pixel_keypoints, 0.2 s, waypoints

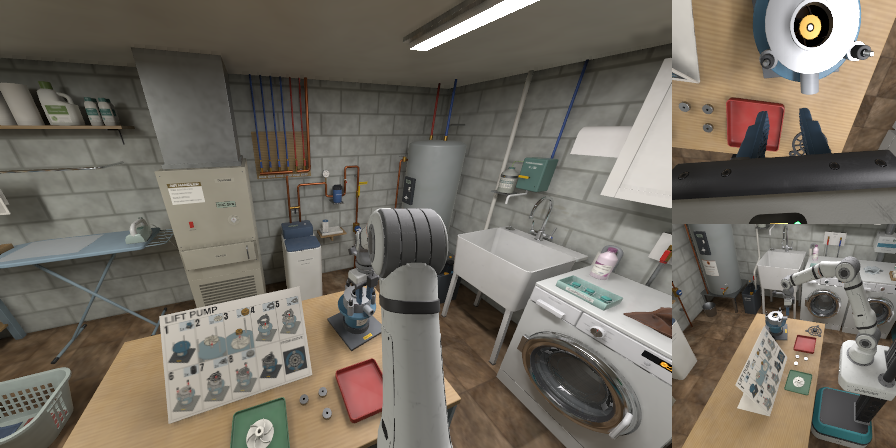R 98 258 783, 0 92 39, 84 -21 49, 33. Base. Camera 780, 0 -92 -39

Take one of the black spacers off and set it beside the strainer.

R518557538511604537523596536 B500500500
